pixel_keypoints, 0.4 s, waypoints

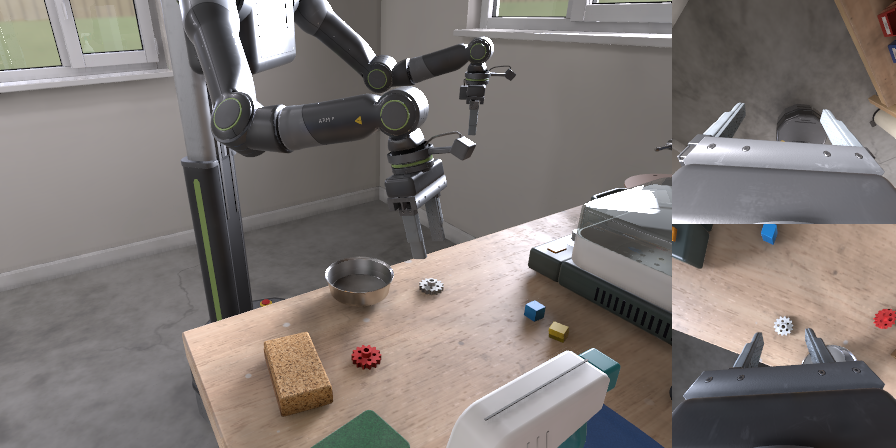R 147 29 740, 24 93 27, -57 36 -74, 60. L 402 -288 1365, 3 90 43, -29 42 -86, 110. Camera 431, -3 -90 -42

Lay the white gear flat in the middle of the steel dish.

R580466526 L639290500634361500636345500
